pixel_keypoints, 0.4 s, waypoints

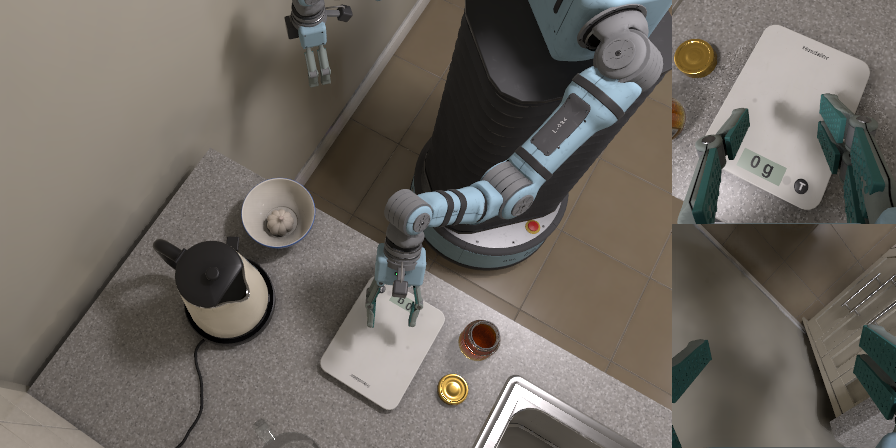R -50 -357 1389, 2 34 94, 23 91 -34, 120. L 104 168 1193, -6 81 58, -99 -10 3, 63. Camera 1280, -2 -34 -94

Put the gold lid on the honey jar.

R473199500469212500483292500 L613667467598746467642720477
